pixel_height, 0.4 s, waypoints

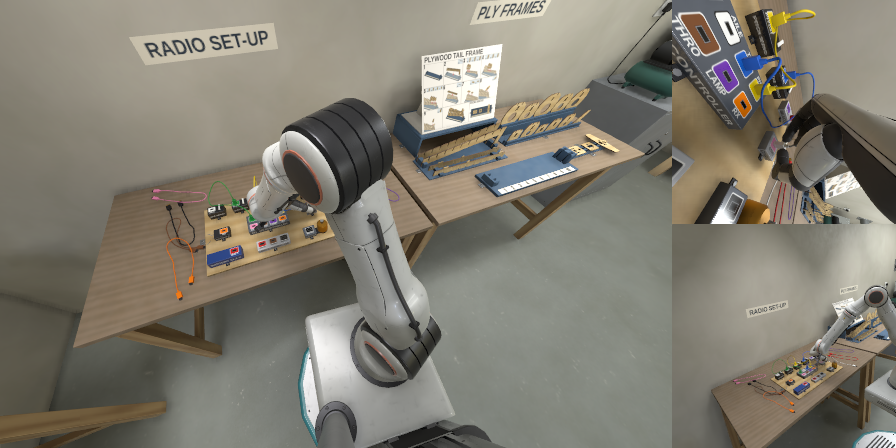R -93 671 585, 63 74 23, -35 0 94, 4, tips 24 48 155, 25 86 156, 9 61 105, -14 57 94, -30 55 85. Base. Camera 714, 0 81 58, 100 0 0

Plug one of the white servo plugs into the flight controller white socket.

R311203040500500500497t500501500i501497500m500500501r500501500l500500500 B500500500
